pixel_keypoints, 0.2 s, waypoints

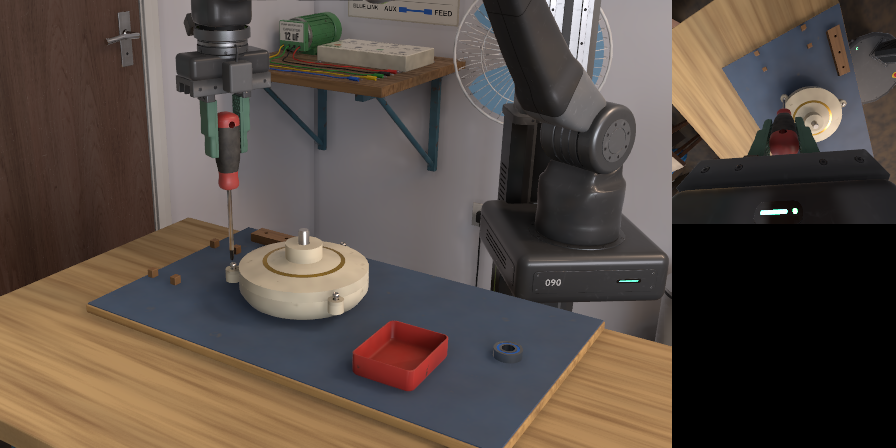R -142 -103 1105, -1 93 36, 80 -21 56, 31. Camera 529, 1 -93 -36

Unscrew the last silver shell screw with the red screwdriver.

R388243501376382512407379491
